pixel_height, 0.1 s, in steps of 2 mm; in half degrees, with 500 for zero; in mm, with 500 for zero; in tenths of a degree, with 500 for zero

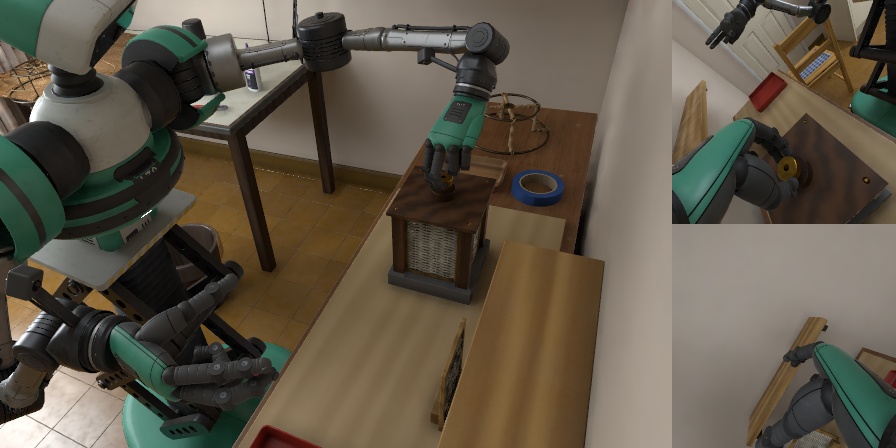R -132 390 330, 92 -9 39, 40 10 -91, 96, tips 15 -12 123, 23 106 124, 6 106 125, -10 40 67, -22 39 60. L 138 506 728, 1 100 0, 61 0 79, 24, tips 15 -27 124, 24 -66 125, 6 -67 124, -10 -40 63, -21 -39 56. Base. Camera 1533, -6 63 77, 100 10 0

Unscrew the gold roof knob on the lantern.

R242323572500500500500t500500500i500500500m500500500r500500500l500501501 L442175515499442501485t502483495i499508498m500508497r500500498l501499498 B500500500
